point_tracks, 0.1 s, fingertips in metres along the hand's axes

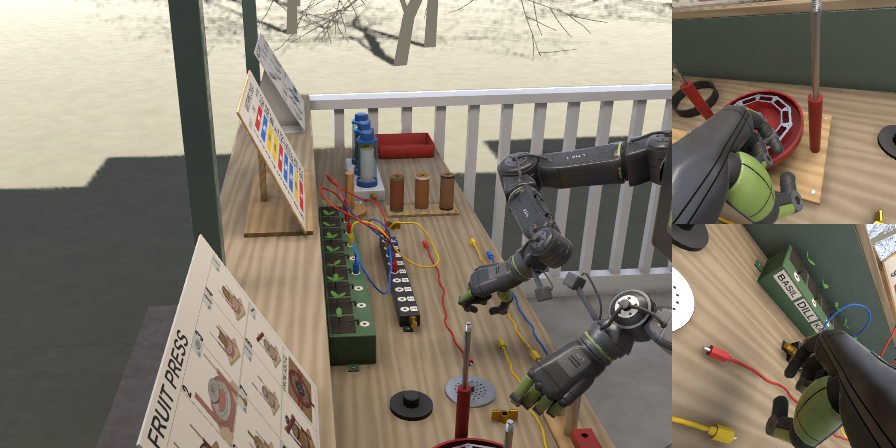R 316 192 1545, -1 73 68, -99 -8 7, 11, tips 17 28 106, 17 66 107, 6 43 74, -10 41 66, -22 39 59. L 313 286 1176, -27 67 69, 80 -24 55, 12, tips 18 -28 106, 17 -66 108, 7 -43 74, -10 -40 66, -21 -39 60. Base. Camera 886, -2 -92 -40
0: (490.7, 274.0, 1.463)
1: (489.1, 312.7, 1.544)
2: (474.4, 311.4, 1.546)
3 thumb: (0.017, 0.028, 0.106)
4 index: (0.017, 0.066, 0.107)
5 middle: (0.006, 0.043, 0.074)
6 ring: (-0.010, 0.041, 0.066)
7 little: (-0.022, 0.039, 0.059)
10: (561.7, 357.4, 1.094)
11: (532.4, 393.7, 1.185)
12: (519.7, 401.0, 1.168)
13 thumb: (0.018, -0.028, 0.106)
14 index: (0.017, -0.066, 0.108)
15 middle: (0.007, -0.043, 0.074)
16 ring: (-0.010, -0.040, 0.066)
17 little: (-0.021, -0.039, 0.060)
base: (0.000, 0.000, 0.000)

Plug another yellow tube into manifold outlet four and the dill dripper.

0: (499.7, 290.3, 1.452)
1: (496.4, 319.4, 1.549)
2: (481.6, 319.0, 1.549)
3 thumb: (0.018, 0.028, 0.107)
4 index: (0.018, 0.067, 0.108)
7 little: (-0.021, 0.039, 0.058)
10: (561.8, 357.5, 1.094)
11: (532.5, 393.7, 1.185)
12: (519.7, 401.1, 1.167)
13 thumb: (0.018, -0.028, 0.107)
15 middle: (0.007, -0.044, 0.073)
17 little: (-0.021, -0.039, 0.059)
